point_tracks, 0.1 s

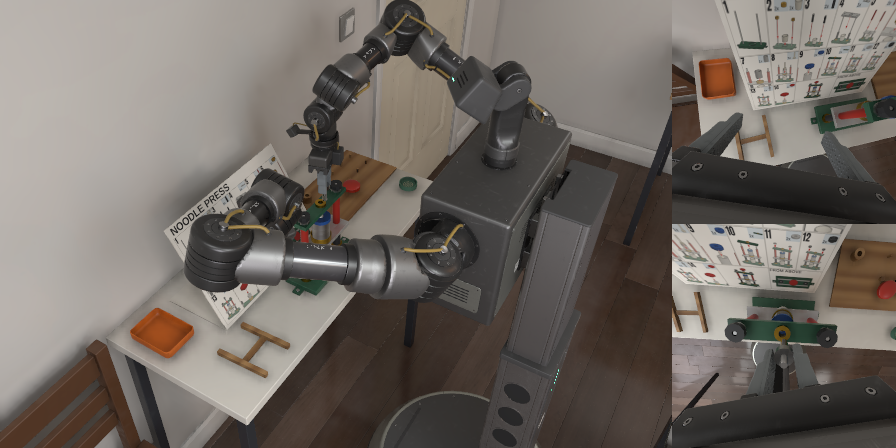R -29 -97 1694, 0 75 66, 26 -64 73, 25. L -172 69 1550, -27 40 87, 82 -39 43, 110. Base. Camera 1322, -1 -75 -66
0: (323.0, 143.6, 1.615)
1: (321.0, 189.2, 1.678)
2: (325.9, 178.5, 1.710)
10: (269.0, 232.9, 1.445)
11: (283.1, 242.1, 1.578)
12: (233.7, 265.2, 1.522)
base: (0.000, 0.000, 0.000)

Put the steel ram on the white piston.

0: (321.0, 143.8, 1.617)
1: (319.8, 187.9, 1.684)
2: (323.4, 180.1, 1.708)
10: (268.9, 232.9, 1.445)
11: (283.1, 242.1, 1.578)
12: (233.7, 265.3, 1.522)
